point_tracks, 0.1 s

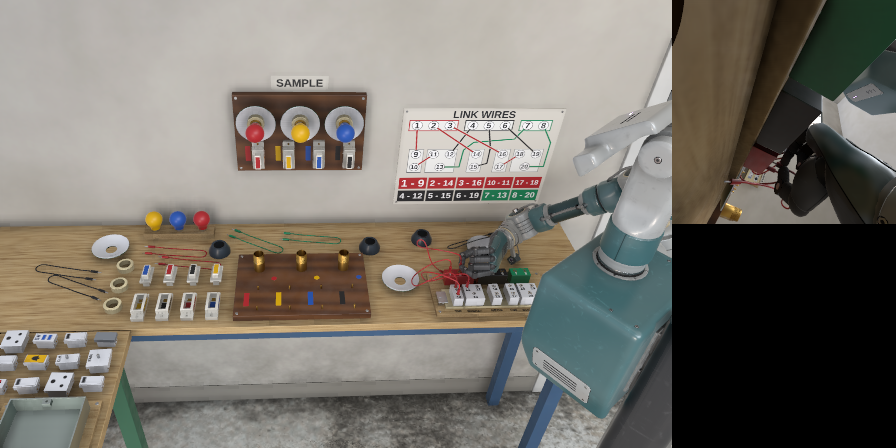R 307 105 1483, -99 16 5, 6 59 -81, 0, tips 17 38 107, 19 52 109, 6 45 62, -11 43 55, -22 42 50. Base. Camera 1916, 3 -78 -63
0: (504.6, 257.1, 1.478)
1: (456.1, 262.1, 1.491)
2: (457.9, 267.2, 1.475)
3: (0.017, 0.038, 0.107)
4: (0.019, 0.052, 0.109)
5: (0.006, 0.045, 0.062)
6: (-0.011, 0.043, 0.055)
7: (-0.022, 0.042, 0.050)
base: (0.000, 0.000, 0.000)

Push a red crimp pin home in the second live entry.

0: (504.2, 258.3, 1.479)
1: (455.7, 263.2, 1.493)
2: (457.5, 268.3, 1.477)
3: (0.019, 0.052, 0.098)
4: (0.022, 0.038, 0.099)
